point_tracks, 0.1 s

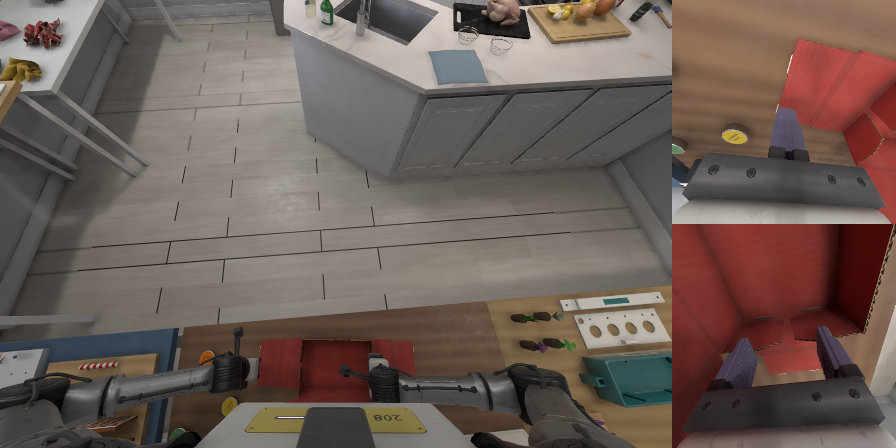R 122 469 715, 0 36 93, 2 -93 36, 74. L -274 462 726, 4 46 89, 100 -6 -2, 0. Base. Head 0 69. Camera 923, 0 -36 -93
0: (380.5, 381.1, 0.603)
1: (373.8, 387.7, 0.698)
2: (372.7, 353.3, 0.732)
10: (234.4, 369.9, 0.620)
11: (253.7, 365.4, 0.726)
12: (247.6, 365.7, 0.727)
base: (0.000, 0.000, 0.000)
head: (0.002, 1.199)

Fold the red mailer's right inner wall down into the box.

0: (380.3, 380.0, 0.607)
1: (373.7, 386.7, 0.702)
2: (372.6, 352.5, 0.736)
10: (230.7, 372.4, 0.641)
11: (250.6, 362.9, 0.753)
12: (244.7, 363.2, 0.753)
